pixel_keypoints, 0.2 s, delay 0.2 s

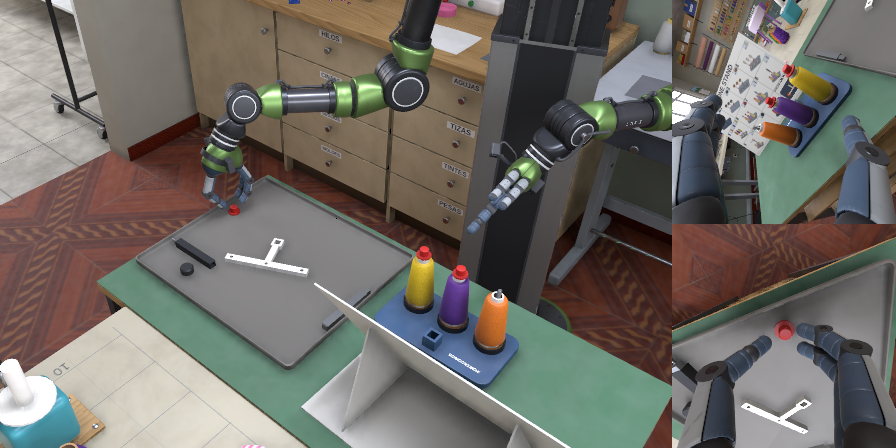R -238 -57 1525, 7 74 67, 82 -42 38, 27, tips 0 -22 145, 12 22 147, -12 22 147. L 283 -19 1268, -68 65 -34, -13 35 93, 126, tips 0 75 145, 12 -74 147, -12 -74 147. Base. Camera 1787, 0 -77 -63

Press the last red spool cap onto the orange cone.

R385408508385478507406464508t500500500i500500500m500500500 L685424500636503500662461500i500500500m500500500 B500500500
